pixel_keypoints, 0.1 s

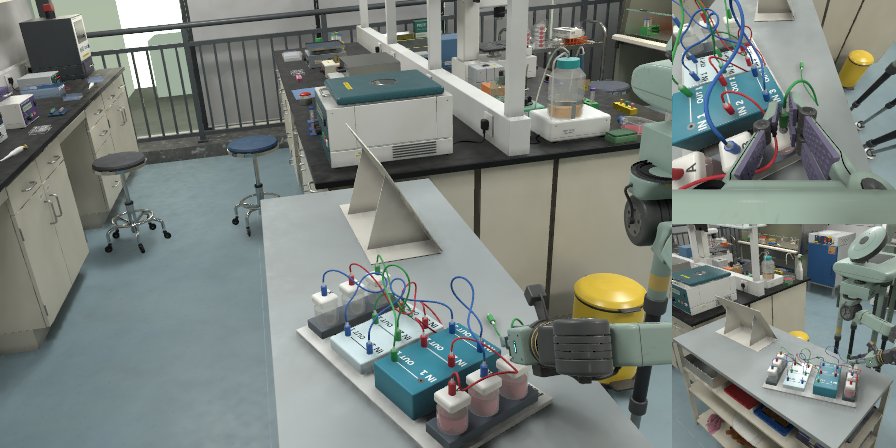R 295 193 1026, -7 15 99, 99 -13 9, 12. Base. Camera 750, -8 -91 -41

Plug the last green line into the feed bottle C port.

R704666497668678495684673495 B500500500
